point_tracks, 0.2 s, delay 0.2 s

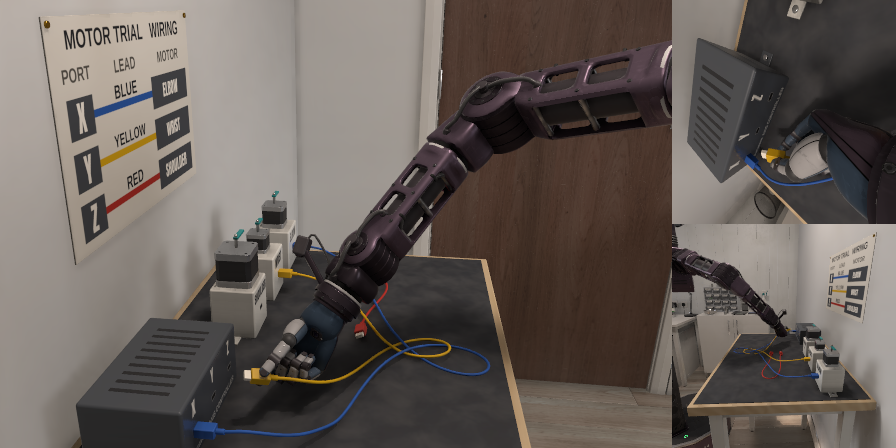R -87 184 766, -55 43 -72, -25 74 63, 0, tips 12 30 104, 13 48 105, 6 36 54, -8 33 49, -17 32 45. Base. Camera 497, 1 -94 -34
0: (319.3, 320.4, 0.852)
1: (265.5, 368.7, 0.760)
2: (262.5, 378.2, 0.772)
3: (0.012, 0.030, 0.104)
4: (0.013, 0.048, 0.105)
5: (0.006, 0.036, 0.054)
6: (-0.008, 0.033, 0.049)
7: (-0.017, 0.032, 0.045)
base: (0.000, 0.000, 0.000)

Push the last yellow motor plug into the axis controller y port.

0: (321.4, 334.2, 0.842)
1: (254.4, 372.9, 0.757)
2: (254.3, 385.0, 0.767)
3: (0.016, 0.056, 0.092)
4: (0.019, 0.022, 0.092)
6: (-0.008, 0.034, 0.049)
